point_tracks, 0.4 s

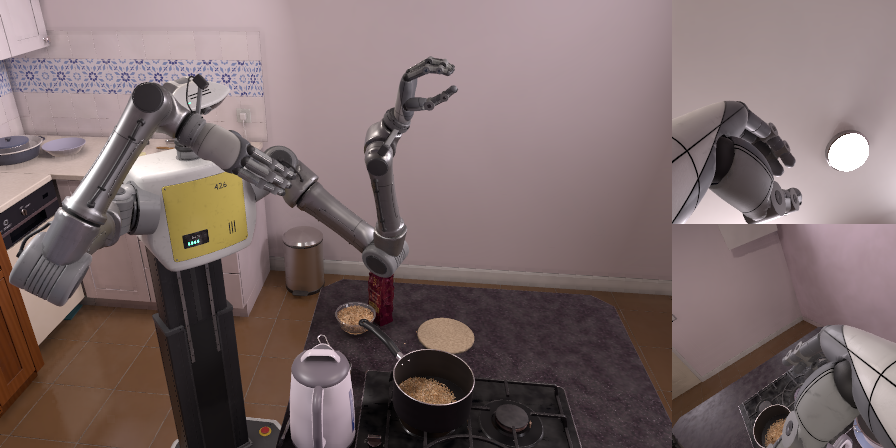R -126 -111 1085, 63 32 71, 58 43 -69, 104, tips 9 -10 133, 25 112 135, 7 113 135, -11 113 131. L 239 -304 1190, 85 -9 -52, 32 87 37, 23, tips 15 -32 134, 25 -71 135, 6 -70 135, -11 -72 131. Camera 1084, -2 -89 -46
0: (222.2, 139.9, 0.999)
1: (254.6, 155.0, 1.128)
2: (286.3, 177.9, 1.042)
3: (0.009, -0.010, 0.133)
4: (0.025, 0.112, 0.135)
5: (0.007, 0.113, 0.135)
6: (-0.011, 0.113, 0.131)
10: (396.4, 92.4, 1.253)
11: (449.9, 89.9, 1.198)
12: (444.9, 70.5, 1.182)
13: (0.015, -0.032, 0.134)
14: (0.025, -0.071, 0.135)
15: (0.006, -0.070, 0.135)
16: (-0.011, -0.072, 0.131)

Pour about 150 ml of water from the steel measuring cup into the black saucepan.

0: (222.7, 139.6, 1.000)
1: (255.0, 154.8, 1.129)
2: (286.8, 177.5, 1.043)
10: (383.1, 87.5, 1.208)
11: (432.6, 96.1, 1.139)
12: (424.8, 79.4, 1.111)
13: (0.015, -0.031, 0.134)
14: (0.025, -0.071, 0.136)
15: (0.006, -0.071, 0.135)
